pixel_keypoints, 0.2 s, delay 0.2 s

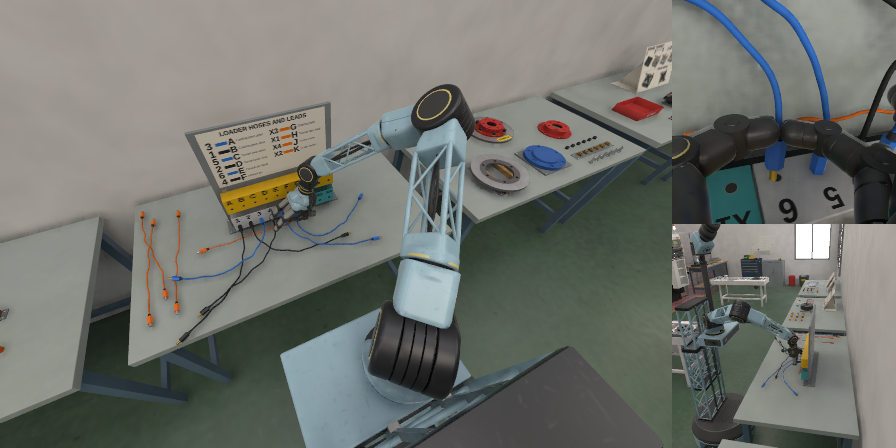R -175 -20 1112, -32 63 71, -85 13 -50, 0, tips 0 -16 160, 30 95 176, 0 7 160, -30 95 176. Base. Camera 914, 0 -62 -78

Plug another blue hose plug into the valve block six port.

R465462501t500523482i500500500m500469474r500500500
